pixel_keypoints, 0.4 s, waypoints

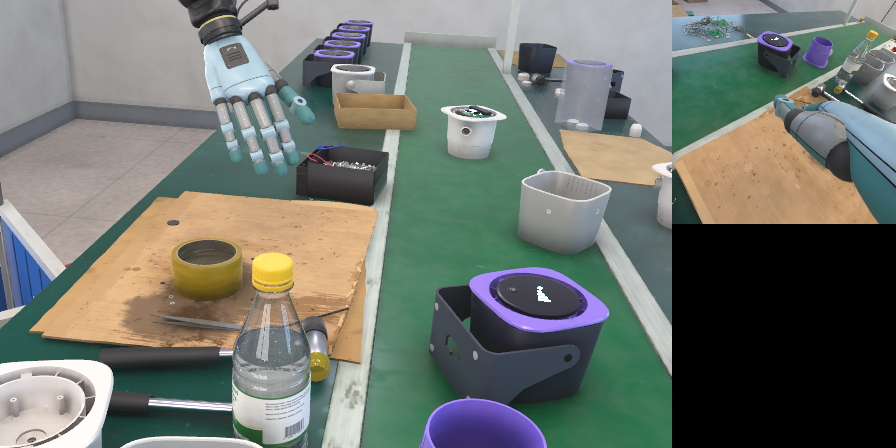R -101 -130 1045, 19 80 57, 34 50 -80, 25, tips 69 115 97, 26 154 132, 4 163 137, -20 159 128, -47 138 109. Camera 448, 5 -92 -40

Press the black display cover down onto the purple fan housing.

R414267500432371491436378510t458439500i494410518m503389452r508389452l519408463
